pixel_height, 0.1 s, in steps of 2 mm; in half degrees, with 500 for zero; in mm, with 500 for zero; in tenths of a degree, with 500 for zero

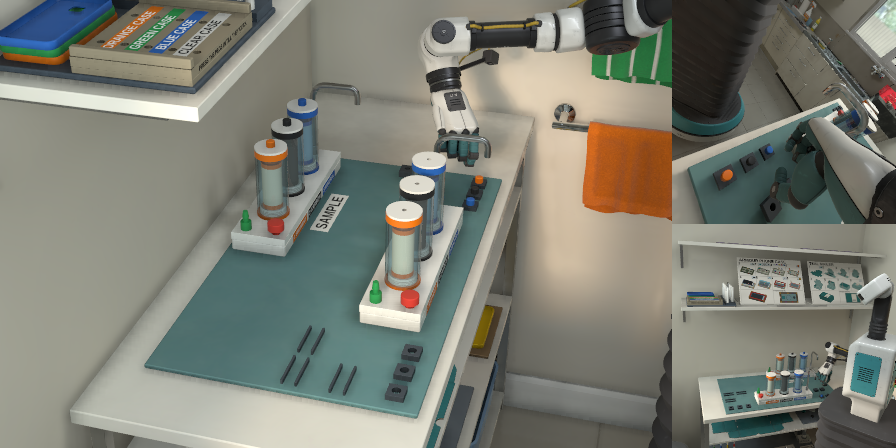R 228 983 1870, 1 100 -3, 27 -3 -96, 14, tips 17 26 106, 17 68 108, 6 44 74, -10 40 66, -22 38 59. Base. Camera 1889, 0 51 86, 100 1 0

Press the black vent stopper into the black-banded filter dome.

R471179433500487500499t500500500i499499500m500500500r500500499l500500500 B500500500
